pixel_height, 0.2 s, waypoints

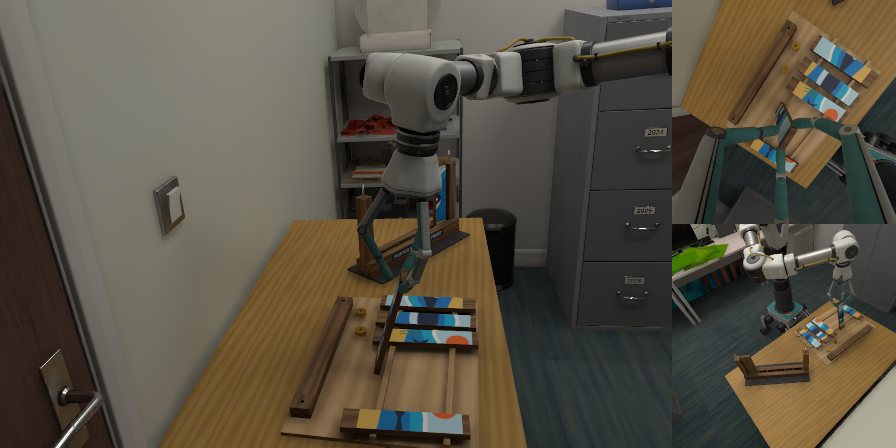R 64 413 755, -15 99 2, 98 15 -14, 30, tips 0 -15 195, 23 7 198, -24 8 198. Base. Camera 595, -3 38 92, 100 8 0

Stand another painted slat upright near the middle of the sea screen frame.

R376253219499492499485t500501501i483496495m517496496 B500500500
